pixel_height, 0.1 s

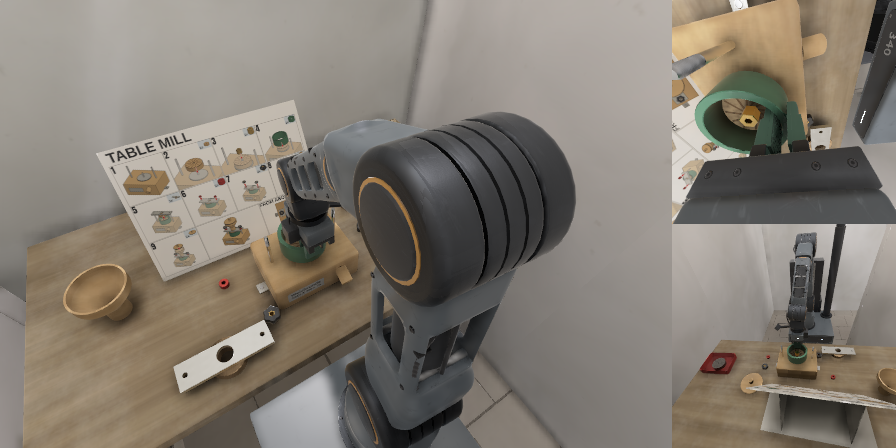R -49 529 390, 0 100 1, 51 1 -86, 11. Base. Camera 662, 0 76 65, 100 0 0

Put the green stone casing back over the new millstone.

R311247129500500500489 B500500500
